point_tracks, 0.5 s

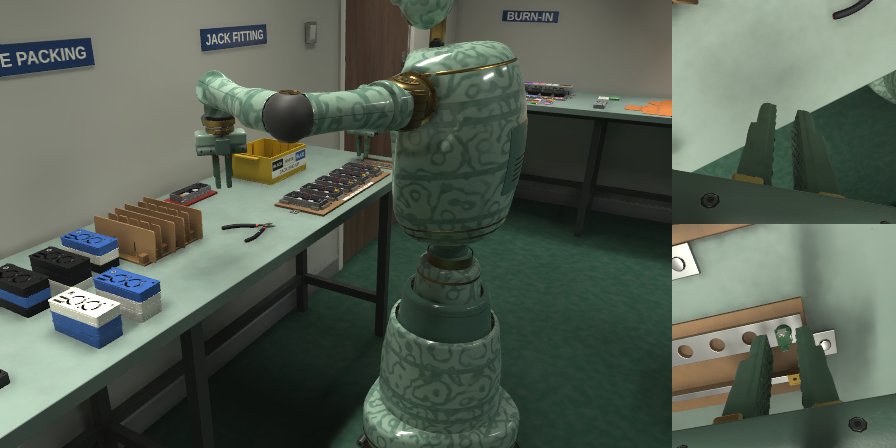R 101 -268 2122, -1 92 38, -87 -19 45, 19. L -262 -97 1306, -1 92 39, 96 -10 27, 13. Base. Camera 607, 0 -92 -38
0: (362.4, 120.6, 2.076)
1: (366.1, 152.8, 2.113)
2: (357.0, 151.4, 2.130)
10: (219.1, 130.7, 1.260)
11: (229.9, 180.8, 1.311)
12: (215.4, 182.0, 1.301)
base: (0.000, 0.000, 0.000)

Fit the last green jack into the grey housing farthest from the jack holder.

0: (362.3, 120.8, 2.076)
1: (363.8, 152.6, 2.117)
2: (359.1, 151.9, 2.126)
10: (219.2, 130.7, 1.260)
11: (229.9, 180.8, 1.311)
12: (215.4, 182.0, 1.301)
